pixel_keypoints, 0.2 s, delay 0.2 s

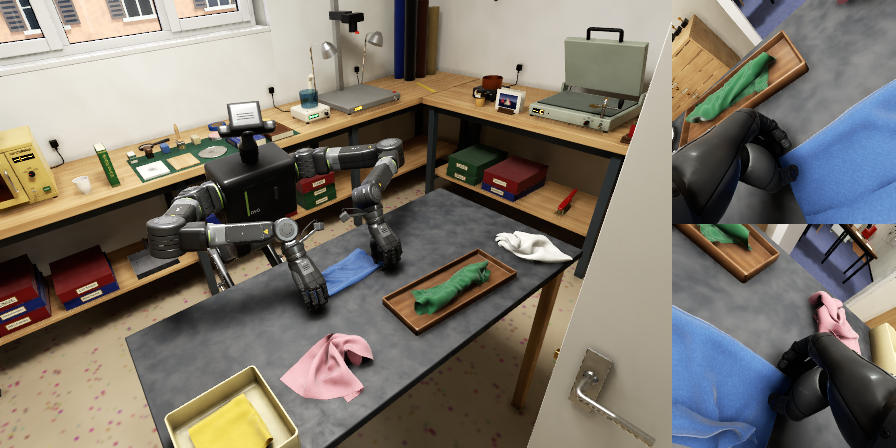R -57 214 1165, 6 79 61, 59 46 -66, 36, tips 15 21 124, 21 72 125, 4 73 125, -13 73 122, -27 75 109. L 141 126 1274, -1 80 60, -60 -49 64, 24, tips 15 -27 125, 21 -66 125, 4 -67 125, -13 -67 122, -27 -69 109. Base. Camera 823, -8 -84 -54

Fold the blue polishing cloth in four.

R476563500475601497484614503t500505500i500495500m500495500r500494500l500495500 L546513500540553497547562503t500494500i500505500m500505500r500505500l500505500 B500500500
